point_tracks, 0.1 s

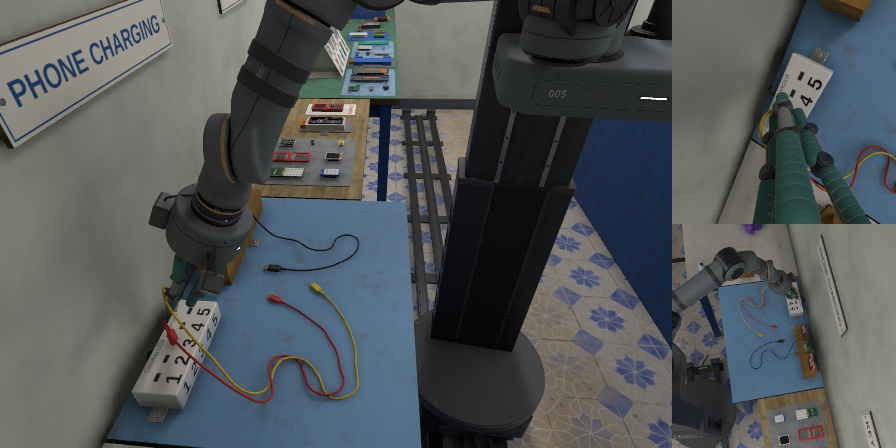R -242 112 638, -45 67 59, 47 -39 79, 19. Base. Camera 588, -3 -79 -61
0: (199.7, 246.3, 0.567)
1: (170.2, 301.8, 0.622)
2: (189.5, 288.5, 0.653)
base: (0.000, 0.000, 0.000)

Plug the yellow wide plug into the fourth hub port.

0: (201.5, 258.4, 0.582)
1: (177.6, 308.4, 0.645)
2: (187.9, 302.3, 0.661)
